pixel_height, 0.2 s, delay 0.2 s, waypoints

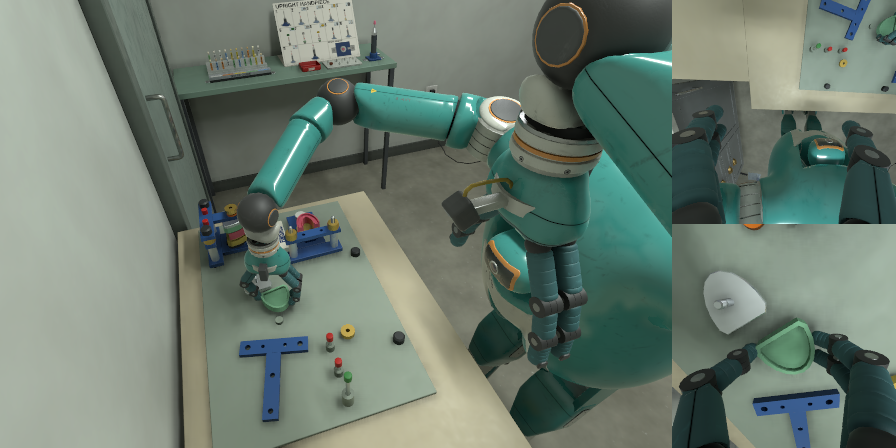R -151 670 529, 0 100 0, 100 0 -3, 57, tips 0 -36 145, 12 37 146, -12 38 146. L 155 302 248, 0 100 0, -30 0 95, 126, tips 0 75 145, 12 -74 147, -12 -74 147. Base. Camera 707, -2 66 75, 100 2 0

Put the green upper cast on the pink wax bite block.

R270273106500500500485t500521495i500484497m500482497 L499282406500500500500 B500500500
